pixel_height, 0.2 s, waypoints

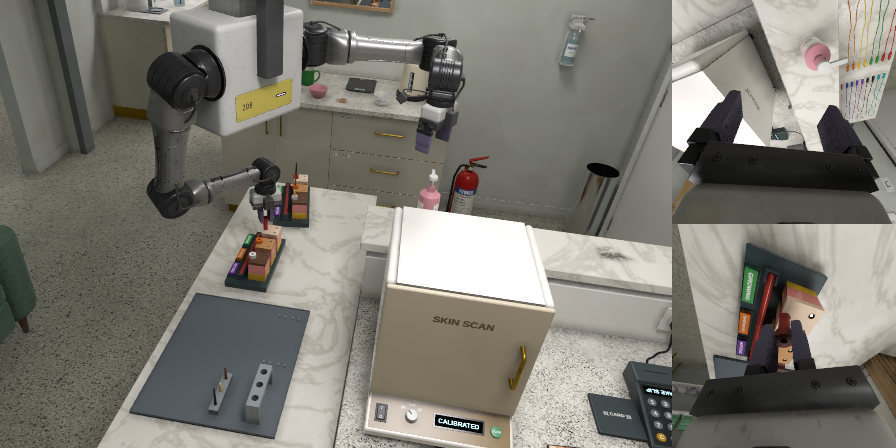R -169 992 1490, -1 100 -1, 93 1 36, 20. L 290 575 1260, 0 100 0, 62 0 79, 94. Base. Camera 1134, 4 56 83, 100 -7 0

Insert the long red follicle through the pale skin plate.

R264222120500500500493 L432140560 B500500500
